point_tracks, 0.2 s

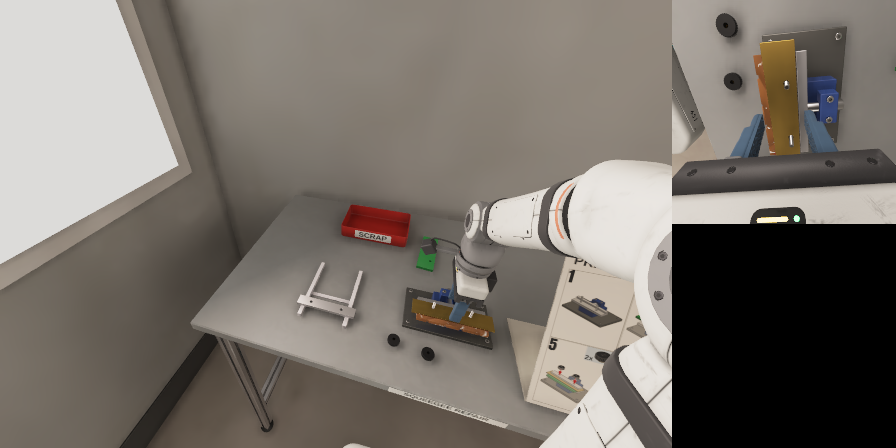R 260 178 587, -1 80 60, 29 -57 76, 48. Camera 590, 0 -80 -60
0: (471.5, 265.9, 0.514)
1: (454.8, 317.5, 0.561)
2: (453.5, 292.4, 0.613)

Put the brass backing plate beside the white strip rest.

0: (468.7, 272.9, 0.526)
1: (453.0, 323.1, 0.572)
2: (451.8, 298.0, 0.624)
